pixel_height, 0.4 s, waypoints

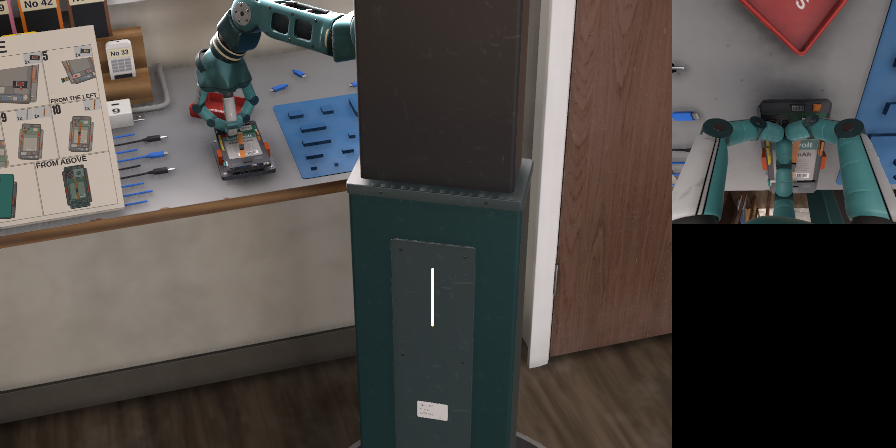R -232 949 1747, 0 100 0, 95 0 -30, 5, tips 0 -9 136, 9 5 137, -10 6 137. Base. Camera 979, -3 55 83, 100 5 0

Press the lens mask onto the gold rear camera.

R229130030500500500508t500495500i504502499m497501499 B500500500
